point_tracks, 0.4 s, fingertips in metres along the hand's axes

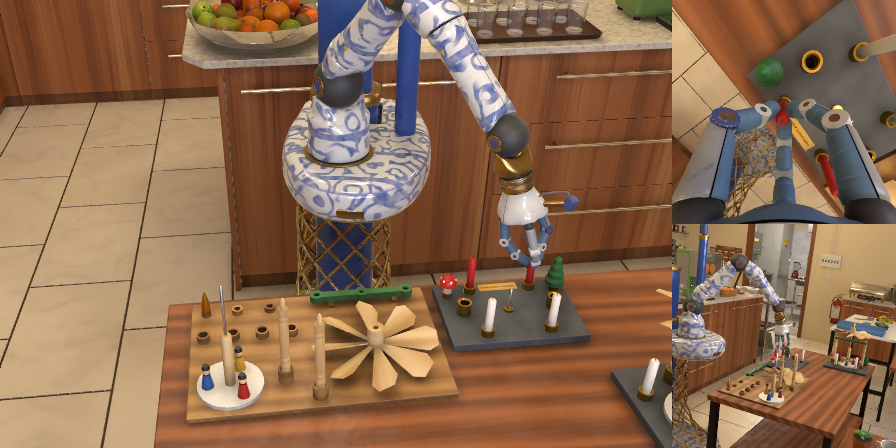R 368 65 1419, 27 87 40, -83 43 -37, 8, tips 0 -13 145, 10 5 146, -10 6 145. Base. Camera 901, 0 -84 -53
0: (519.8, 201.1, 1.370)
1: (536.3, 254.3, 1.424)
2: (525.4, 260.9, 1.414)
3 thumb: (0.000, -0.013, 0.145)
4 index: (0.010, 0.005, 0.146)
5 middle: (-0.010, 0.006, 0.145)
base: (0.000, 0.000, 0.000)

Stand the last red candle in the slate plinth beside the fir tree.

0: (519.4, 204.2, 1.374)
1: (535.0, 257.6, 1.427)
2: (525.7, 263.3, 1.418)
